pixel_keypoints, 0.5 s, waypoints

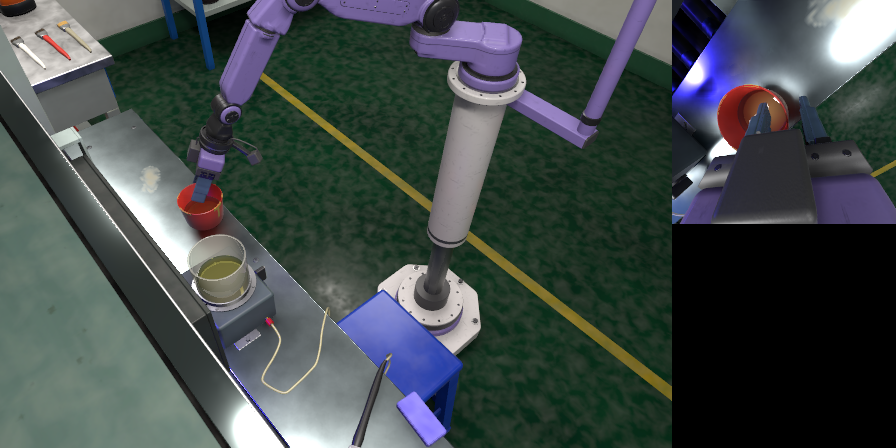R -302 -78 1175, -40 69 61, -12 -70 71, 43. Camera 893, 0 -65 -76

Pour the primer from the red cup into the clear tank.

R378383500364450512364441487
